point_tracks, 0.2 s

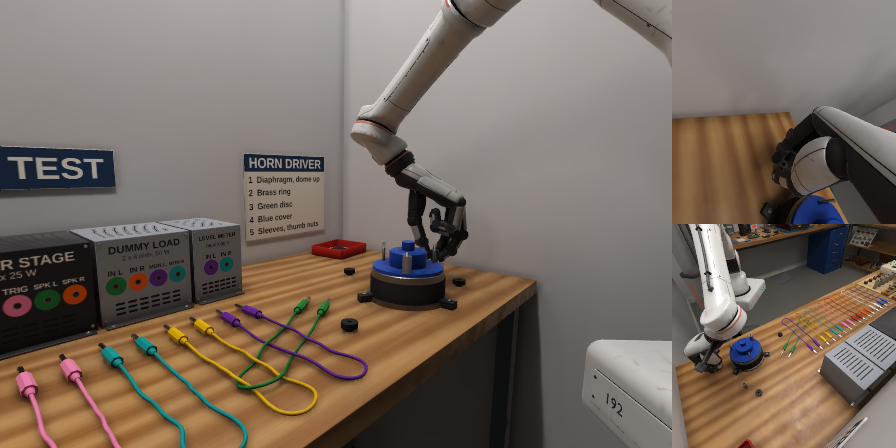R 213 59 813, 0 99 14, 100 1 -4, 6, tips 21 53 177, 34 78 179, 9 81 178, -14 58 87, -30 57 78. Base. Camera 1038, 0 -99 -14
0: (434.8, 195.0, 0.796)
1: (426.6, 249.9, 0.813)
2: (438.5, 250.0, 0.812)
3: (0.021, 0.053, 0.177)
4: (0.034, 0.078, 0.179)
5: (0.009, 0.081, 0.178)
6: (-0.014, 0.058, 0.087)
7: (-0.030, 0.057, 0.078)
base: (0.000, 0.000, 0.000)

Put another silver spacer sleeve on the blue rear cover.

0: (435.1, 177.6, 0.786)
1: (428.0, 233.5, 0.804)
2: (437.6, 233.8, 0.800)
3: (0.022, 0.057, 0.176)
4: (0.033, 0.075, 0.177)
5: (0.009, 0.078, 0.176)
6: (-0.014, 0.058, 0.085)
7: (-0.030, 0.058, 0.077)
